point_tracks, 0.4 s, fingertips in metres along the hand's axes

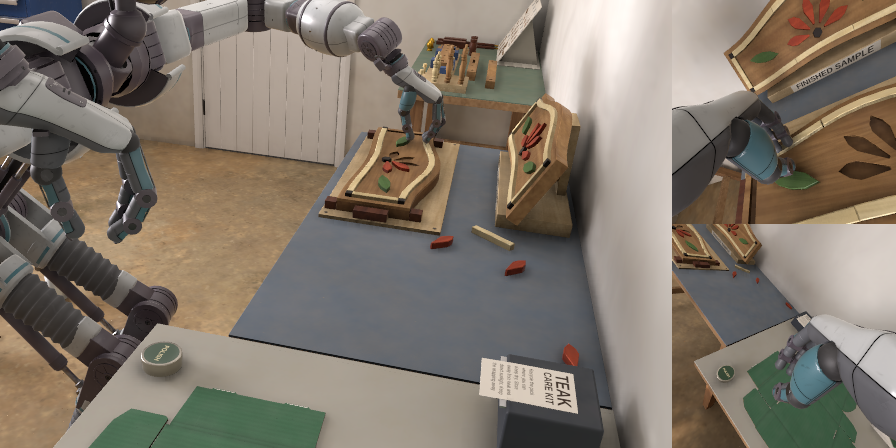R -258 -3 740, -6 89 44, 97 -5 23, 23, tips 21 36 154, 34 79 155, 9 80 155. L 209 -227 1736, -5 90 43, -100 -7 2, 19, tips 22 -38 153, 33 -77 155, 9 -78 154. Camera 609, 6 -90 -44
0: (83.5, 112.0, 0.687)
1: (73.5, 220.8, 0.735)
2: (115.5, 219.0, 0.745)
3 thumb: (0.021, 0.036, 0.154)
4 index: (0.034, 0.079, 0.155)
5 middle: (0.009, 0.080, 0.155)
10: (422.9, 85.8, 1.684)
11: (410.1, 132.3, 1.736)
12: (425.6, 133.3, 1.735)
13 thumb: (0.022, -0.038, 0.153)
14 index: (0.033, -0.077, 0.155)
15 middle: (0.009, -0.078, 0.154)

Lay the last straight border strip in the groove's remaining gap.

0: (84.2, 112.0, 0.687)
1: (74.1, 220.7, 0.735)
2: (116.0, 218.9, 0.745)
10: (423.8, 77.9, 1.676)
11: (411.0, 124.9, 1.728)
12: (426.5, 125.8, 1.727)
14 index: (0.034, -0.077, 0.155)
15 middle: (0.010, -0.078, 0.154)
